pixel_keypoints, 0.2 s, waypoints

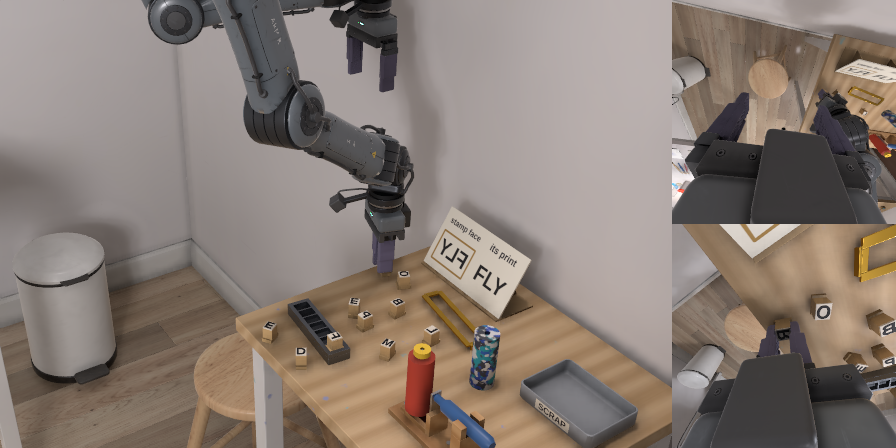R 88 71 1758, -1 86 51, 26 50 -83, 19. L 66 -283 1779, -1 86 51, 55 43 -71, 94. Base. Camera 1789, 1 -86 -51

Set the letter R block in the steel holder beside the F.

R548461495543538493548551496 B500500500
